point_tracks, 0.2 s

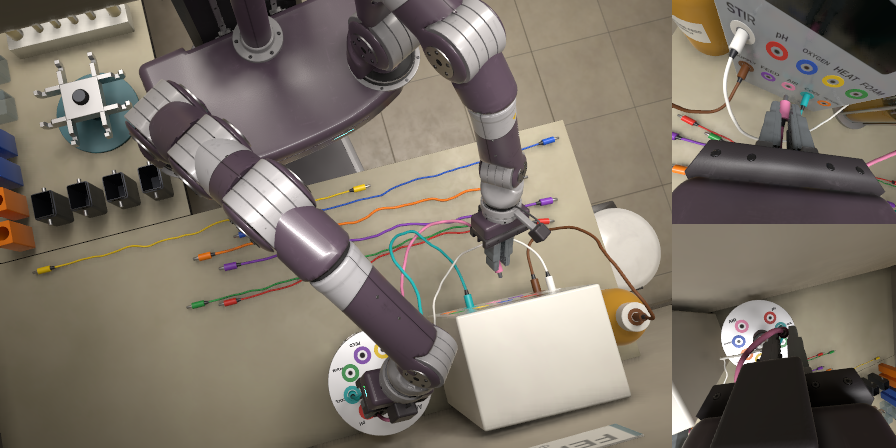R 61 284 947, -24 53 82, -93 10 -34, 14. L 309 68 1160, 14 73 67, -90 38 -23, 14. Base. Camera 1343, 0 -15 -99
0: (398.9, 380.7, 0.849)
1: (383.8, 402.7, 0.953)
2: (363.8, 407.3, 0.941)
10: (499.3, 212.1, 1.079)
11: (489.4, 262.3, 1.156)
12: (504.3, 255.2, 1.164)
base: (0.000, 0.000, 0.000)

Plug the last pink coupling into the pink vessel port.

0: (423.2, 380.4, 0.870)
1: (408.0, 410.3, 0.965)
2: (395.8, 410.4, 0.962)
10: (493.3, 215.9, 1.117)
11: (488.4, 269.0, 1.180)
12: (497.4, 265.8, 1.185)
